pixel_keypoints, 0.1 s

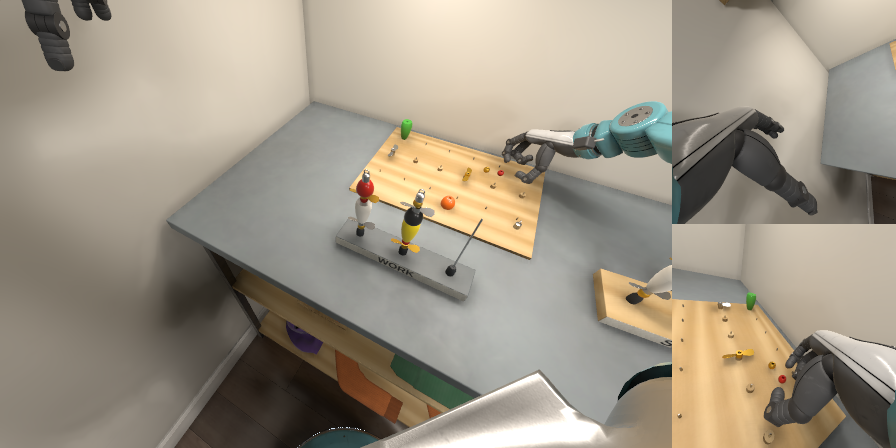R 405 -125 667, -38 59 71, -15 -80 58, 22, tips 16 21 107, 17 73 108, 6 43 74. L -224 -172 248, -14 64 75, 27 76 -59, 96, tips 15 12 123, 21 -106 124, 4 -106 125. Base. Head -19 50. Camera 1327, 0 -64 -77

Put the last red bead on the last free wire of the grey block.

R715358515674431511664411517t500500500i500500500m500500500 L134055498 B500500500 E501500
